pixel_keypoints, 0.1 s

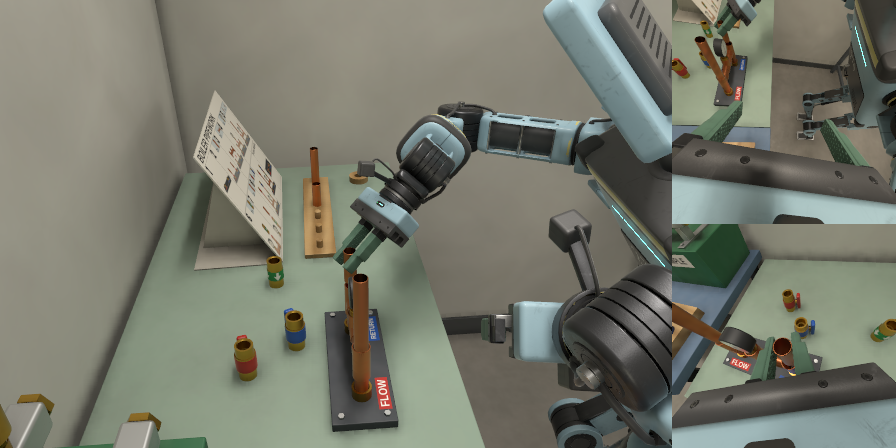R 17 61 917, -65 76 -3, -52 -42 74, 21. L 215 109 556, 10 18 98, 99 3 -10, 110. Base. Camera 698, -3 -85 -52

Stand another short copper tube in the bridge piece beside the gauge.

R557473501513559509507551492 B500500500
